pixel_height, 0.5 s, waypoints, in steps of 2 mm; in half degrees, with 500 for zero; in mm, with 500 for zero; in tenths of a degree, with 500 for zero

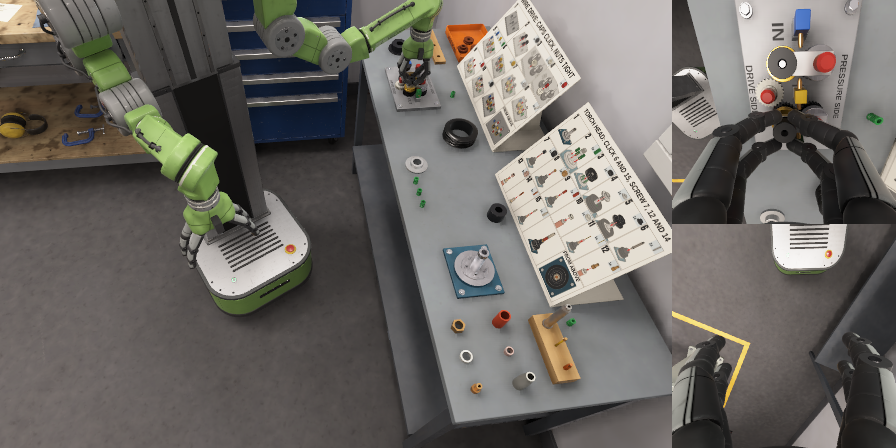R -229 787 472, 0 100 0, 83 0 56, 126, tips 18 -74 147, 18 74 147, -18 74 147, -18 -74 147. L 269 888 1161, 0 100 0, 100 0 7, 5, tips 19 11 146, 18 -10 146, -18 -10 145, -18 11 146. Base. Camera 1761, 2 83 55, 100 -2 0

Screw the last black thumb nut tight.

R219240487500501500500i500500500m500500500r500500500 L410077438500378500507t499503501i500495501m500496501r500503501 B500501500
